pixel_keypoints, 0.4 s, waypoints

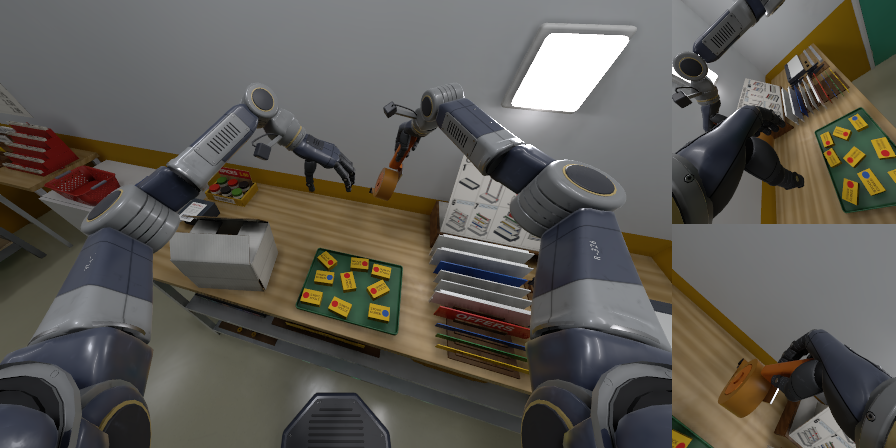R 202 -222 722, -9 64 76, 5 -76 64, 15, tips 18 32 124, 19 63 125, 5 61 125, -12 49 117, -17 32 81. L -16 -97 581, 16 62 77, -98 0 20, 83, tips 15 2 125, 21 -96 125, 4 -96 125, -12 -96 121, -27 -97 106. Base. Head 0 47. Camera 797, 0 -67 -74

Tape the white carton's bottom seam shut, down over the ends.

R577324462564386473563381461t501542476i502478491m500484493r500499499l500500501 L482362454474430460511428463t500500500i500500500m500500500r500501500l500500501 B500500500 E502501
